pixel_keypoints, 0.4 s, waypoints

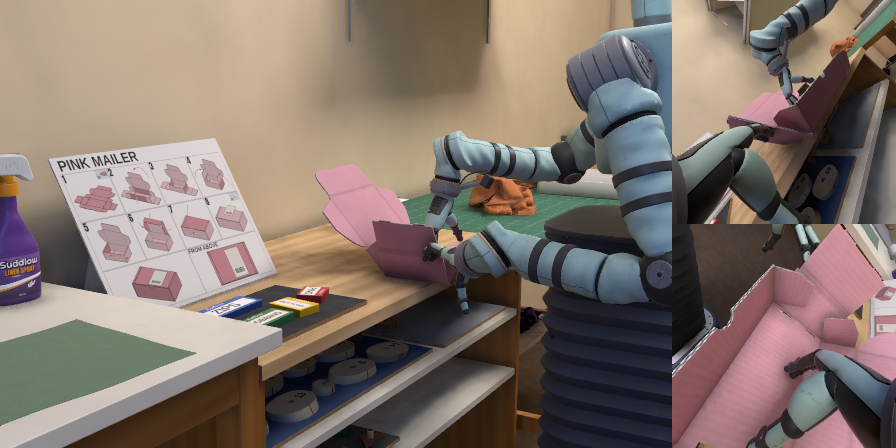R 224 54 1860, 25 83 50, -68 52 -52, 81, tips 12 -10 103, 17 89 104, 3 89 104. L 197 115 1630, -20 78 60, 37 63 -69, 81, tips 13 31 89, 17 -109 91, 4 -111 90. Base. Camera 1196, 0 -98 -19

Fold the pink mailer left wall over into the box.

R595476501623526502594568502t501500500i500504498m502519497 L624471520625579507598536512t500500500i501498499m500500500 B499500500
